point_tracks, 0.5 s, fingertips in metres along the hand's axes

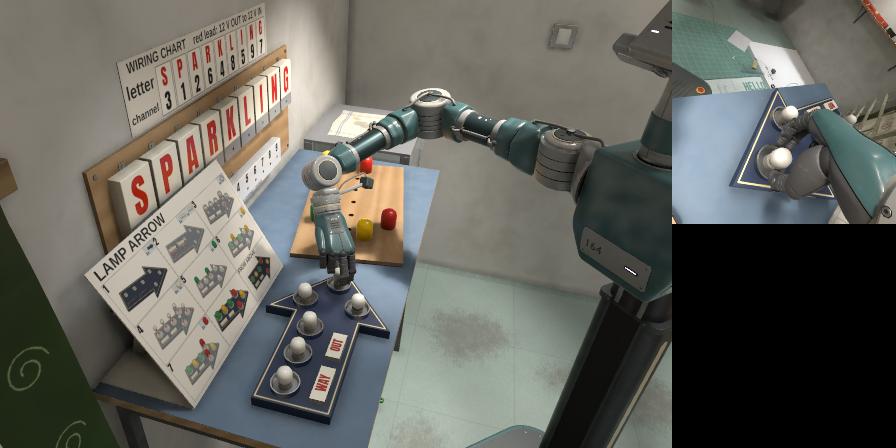R 8 107 1099, -5 83 55, 33 53 -78, 34, tips 15 22 124, 24 72 125, 6 72 125, -10 40 66, -22 39 60. Base. Camera 758, 3 -83 -55
0: (341.8, 226.5, 1.033)
1: (334.6, 264.2, 1.120)
2: (343.0, 279.2, 1.078)
3 thumb: (0.015, 0.022, 0.124)
4 index: (0.024, 0.072, 0.125)
5 middle: (0.006, 0.072, 0.125)
6 ring: (-0.010, 0.040, 0.066)
7 little: (-0.022, 0.039, 0.060)
base: (0.000, 0.000, 0.000)

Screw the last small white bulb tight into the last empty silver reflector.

0: (341.1, 226.9, 1.033)
1: (325.8, 270.9, 1.100)
2: (350.6, 273.4, 1.096)
3 thumb: (0.015, 0.023, 0.124)
7 little: (-0.021, 0.039, 0.059)
